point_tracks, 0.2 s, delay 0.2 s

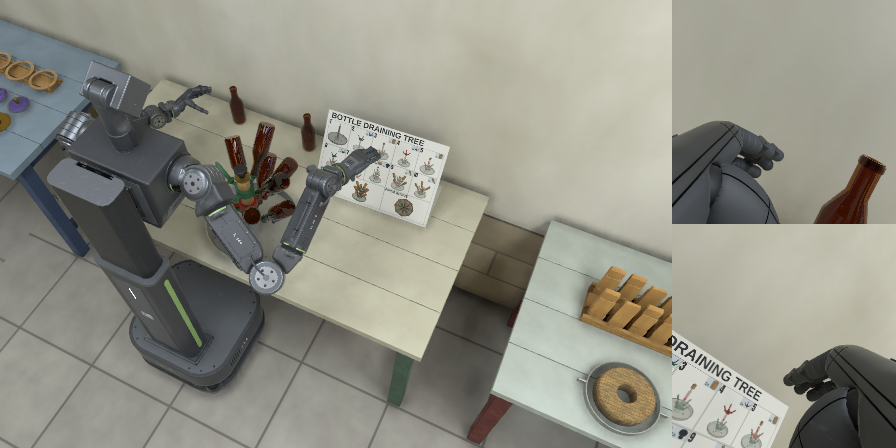R 78 -174 1763, 39 12 91, 57 -81 -14, 81, tips 12 -10 103, 17 88 105, 4 89 105, -10 90 103, -24 88 86. L -478 -460 2213, 96 13 25, -4 95 -32, 81, tips 13 11 103, 17 -89 104, 3 -90 105, -10 -90 102, -24 -88 86. Base. Camera 1727, -1 -54 -84
0: (346.4, 154.9, 1.654)
1: (351.7, 178.0, 1.770)
2: (371.4, 150.1, 1.757)
3: (0.012, -0.010, 0.103)
4: (0.017, 0.088, 0.105)
5: (0.004, 0.089, 0.105)
6: (-0.010, 0.090, 0.103)
7: (-0.024, 0.088, 0.086)
10: (173.2, 93.4, 2.182)
11: (204.9, 111.2, 2.197)
12: (207.9, 87.4, 2.229)
13: (0.013, 0.011, 0.103)
14: (0.017, -0.089, 0.104)
15: (0.003, -0.090, 0.105)
16: (-0.010, -0.090, 0.102)
17: (-0.024, -0.088, 0.086)
base: (0.000, 0.000, 0.000)

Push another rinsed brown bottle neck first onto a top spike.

3: (0.012, -0.011, 0.104)
4: (0.017, 0.089, 0.105)
10: (182.2, 107.4, 2.249)
11: (213.9, 117.0, 2.232)
12: (215.0, 97.5, 2.286)
14: (0.017, -0.088, 0.104)
17: (-0.024, -0.088, 0.085)
